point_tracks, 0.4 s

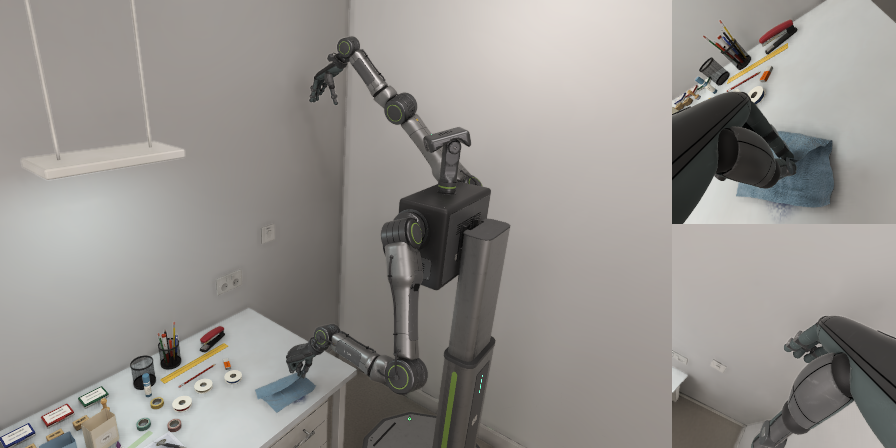R -53 -539 1907, -3 93 36, -76 -26 60, 114, tips 18 -13 147, 25 124 148, 5 125 149, -15 125 145, -33 123 122. L -135 574 1685, -2 93 36, 93 15 -32, 0, tips 17 -47 149, 20 -62 150, 7 -54 75, -12 -51 66, -26 -50 60. Camera 1950, 3 -93 -36
0: (323.3, 69.9, 1.864)
1: (334.5, 100.5, 1.867)
2: (311.5, 97.8, 1.947)
3: (0.018, -0.013, 0.147)
4: (0.025, 0.124, 0.148)
5: (0.005, 0.125, 0.149)
6: (-0.015, 0.125, 0.145)
7: (-0.033, 0.123, 0.122)
10: (299.8, 346.5, 1.641)
11: (302.3, 373.1, 1.681)
12: (297.5, 371.8, 1.688)
13: (0.017, -0.047, 0.149)
14: (0.020, -0.062, 0.150)
15: (0.007, -0.054, 0.075)
16: (-0.012, -0.051, 0.066)
17: (-0.026, -0.050, 0.060)

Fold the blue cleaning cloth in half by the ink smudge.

0: (323.4, 69.9, 1.864)
1: (334.5, 100.5, 1.867)
2: (311.6, 97.8, 1.948)
10: (309.0, 351.7, 1.664)
11: (311.3, 377.6, 1.705)
12: (306.2, 377.1, 1.707)
13: (0.024, -0.094, 0.123)
14: (0.030, -0.016, 0.121)
17: (-0.026, -0.049, 0.060)
